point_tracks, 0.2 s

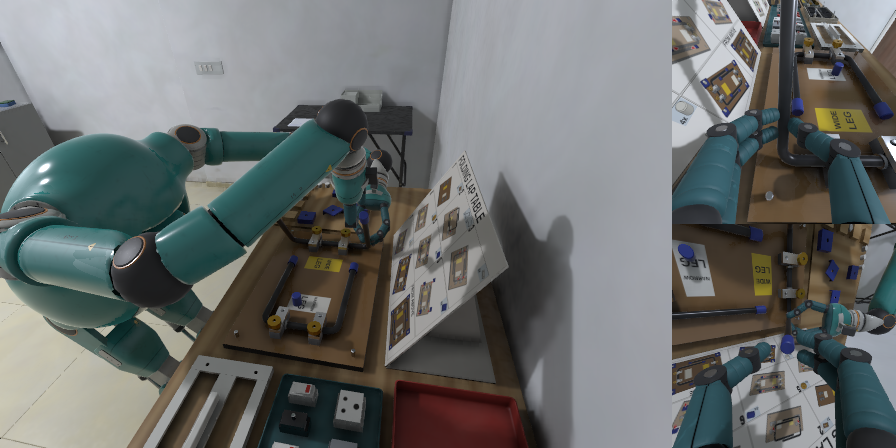R 38 -30 661, 13 43 89, 10 -90 42, 28, tips 0 -23 145, 12 22 147, -12 22 146. L 81 34 836, -18 89 -43, -97 -10 20, 7, tips 0 12 145, 12 -12 146, -12 -12 146. Base. Camera 563, -4 -83 -55
0: (348.4, 173.7, 0.554)
1: (353.1, 218.7, 0.651)
2: (354.9, 197.3, 0.671)
3: (0.000, -0.023, 0.145)
4: (0.012, 0.022, 0.147)
5: (-0.012, 0.022, 0.146)
10: (373.3, 196.0, 0.887)
11: (361.8, 236.1, 0.838)
12: (372.5, 237.2, 0.833)
13: (0.000, 0.012, 0.145)
14: (0.012, -0.012, 0.146)
15: (-0.012, -0.012, 0.146)
base: (0.000, 0.000, 0.000)

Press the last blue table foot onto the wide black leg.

0: (327.9, 164.8, 0.543)
1: (335.8, 218.5, 0.628)
2: (335.6, 198.4, 0.655)
3: (0.000, -0.023, 0.146)
10: (373.3, 195.9, 0.886)
11: (363.2, 236.1, 0.837)
12: (371.1, 237.0, 0.833)
13: (0.000, -0.010, 0.134)
14: (0.012, 0.004, 0.138)
15: (-0.012, 0.004, 0.139)
